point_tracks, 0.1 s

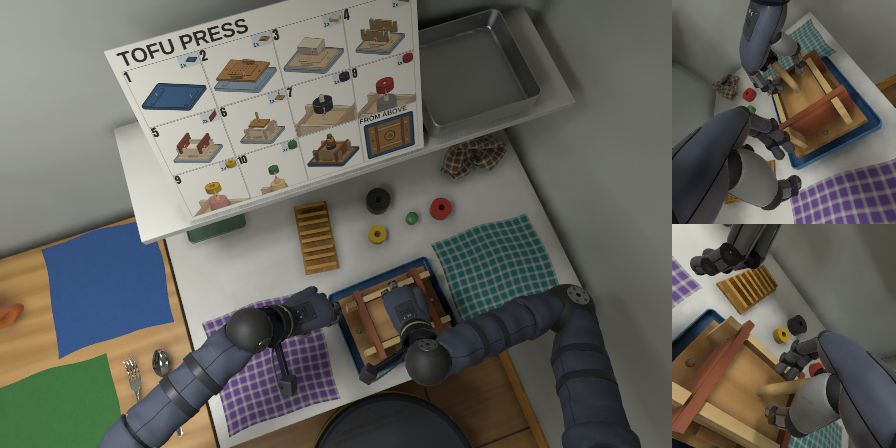R 130 175 1040, 19 21 96, -38 -88 27, 35, tips 15 22 124, 24 72 125, 6 72 125, -10 40 66, -22 39 60. L -37 194 1005, -1 30 96, -90 42 -14, 26, tips 15 -27 124, 24 -67 126, 7 -67 125, -10 -40 66, -22 -39 59. Base. Camera 1180, 1 -30 -96
0: (394.9, 306.8, 0.925)
1: (405.2, 322.3, 1.033)
2: (393.9, 297.2, 1.047)
3: (0.015, 0.022, 0.124)
4: (0.024, 0.072, 0.125)
5: (0.006, 0.072, 0.125)
6: (-0.010, 0.040, 0.066)
7: (-0.022, 0.039, 0.060)
10: (314.0, 314.9, 0.890)
11: (305.3, 327.8, 1.002)
12: (326.4, 317.3, 1.008)
13: (0.015, -0.027, 0.124)
14: (0.024, -0.067, 0.126)
15: (0.007, -0.067, 0.125)
16: (-0.010, -0.040, 0.066)
17: (-0.022, -0.039, 0.059)
base: (0.000, 0.000, 0.000)

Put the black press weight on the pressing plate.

0: (397.1, 305.1, 0.913)
1: (410.1, 330.5, 1.016)
2: (391.3, 287.8, 1.041)
3: (0.015, 0.001, 0.124)
4: (0.024, 0.092, 0.125)
5: (0.006, 0.093, 0.125)
7: (-0.021, 0.039, 0.059)
10: (314.0, 314.8, 0.890)
11: (305.4, 327.7, 1.002)
12: (326.3, 317.3, 1.008)
13: (0.015, -0.026, 0.124)
16: (-0.010, -0.040, 0.065)
17: (-0.021, -0.039, 0.059)
